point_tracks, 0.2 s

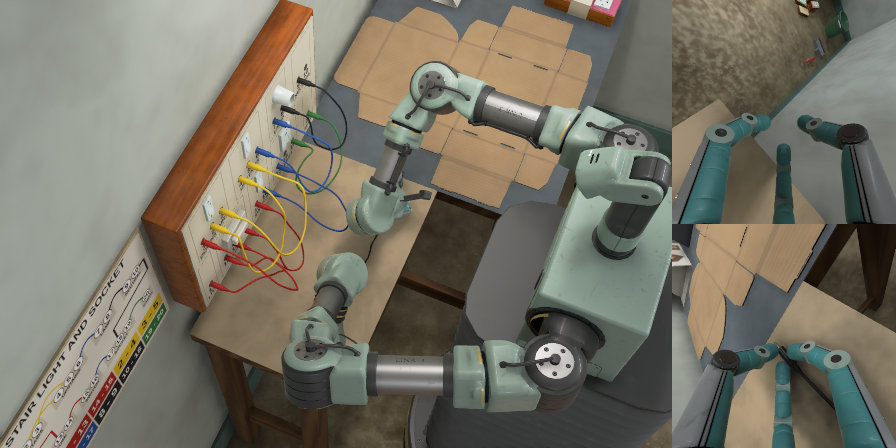R 135 -73 1931, 29 -24 93, -27 91 31, 13, tips 0 -16 146, 12 5 145, -13 6 144. L -57 311 1674, -29 91 28, -29 20 -94, 36, tips 0 26 147, 23 -13 147, -22 -13 147. Base. Camera 1660, 0 -49 -87
0: (383.0, 201.7, 1.819)
1: (397.9, 183.4, 1.925)
2: (393.5, 197.1, 1.936)
3: (0.000, -0.016, 0.146)
4: (0.012, 0.005, 0.145)
5: (-0.013, 0.006, 0.144)
10: (323.2, 329.1, 1.640)
11: (300.7, 389.2, 1.647)
12: (309.9, 378.5, 1.700)
13: (0.000, 0.026, 0.147)
14: (0.023, -0.013, 0.147)
15: (-0.022, -0.013, 0.147)
base: (0.000, 0.000, 0.000)

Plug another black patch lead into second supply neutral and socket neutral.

0: (383.2, 201.9, 1.820)
1: (398.8, 181.4, 1.925)
2: (393.0, 199.5, 1.939)
3: (0.000, -0.018, 0.147)
4: (0.018, 0.011, 0.148)
5: (-0.018, 0.011, 0.148)
10: (323.1, 329.1, 1.640)
11: (300.6, 389.2, 1.648)
12: (309.8, 378.4, 1.700)
